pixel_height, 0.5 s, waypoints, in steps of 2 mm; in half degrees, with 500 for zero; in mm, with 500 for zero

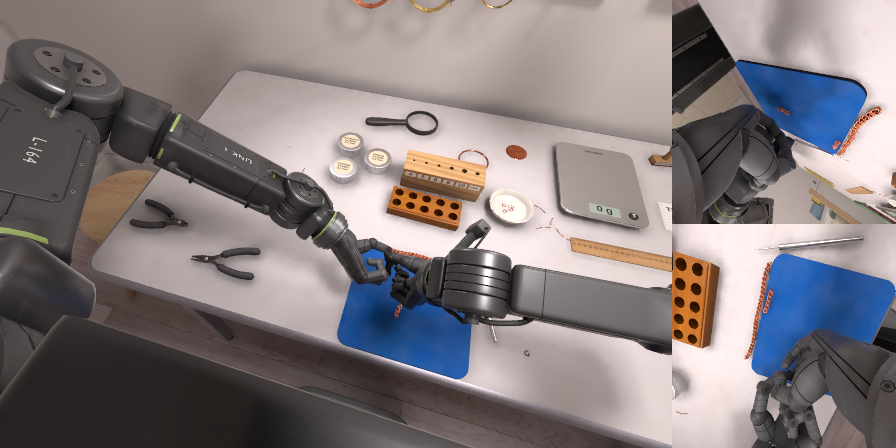R 96 510 249, -61 43 67, 37 90 -24, 2, tips 15 29 91, 15 50 92, 5 37 62, -8 34 55, -18 33 50. L 100 511 250, 97 21 9, 5 -56 83, 0, tips 16 -34 90, 16 -43 92, 6 -37 55, -8 -35 49, -18 -34 45. Camera 1325, 0 84 54, 100 0 0

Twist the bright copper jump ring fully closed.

R391262408500500500498t500503500i501493499m500500500r500500500l500500500 L393262407t500497498i500503498m500500500r500499499l500500500
